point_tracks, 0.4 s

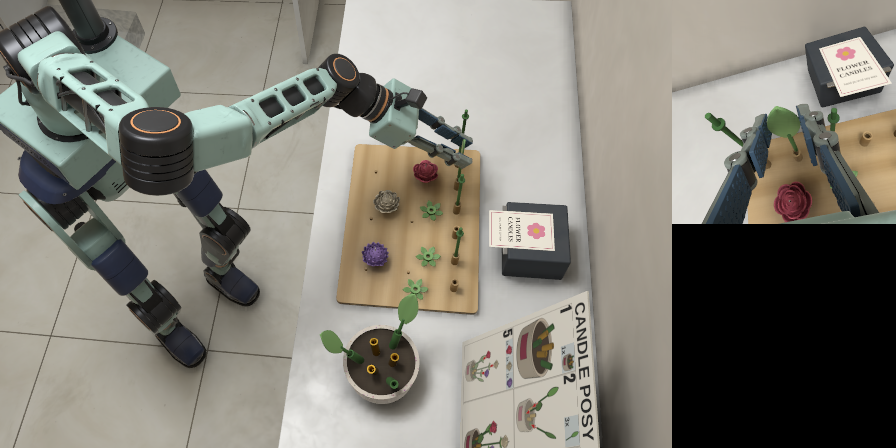R 226 -136 1223, 82 35 44, -12 87 -47, 32. Camera 1162, -7 -48 -87
0: (407.7, 120.8, 1.169)
1: (459.0, 136.7, 1.235)
2: (458.1, 160.3, 1.210)

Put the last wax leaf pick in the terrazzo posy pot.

0: (386.8, 124.6, 1.112)
1: (440.8, 148.3, 1.175)
2: (435.3, 171.9, 1.154)
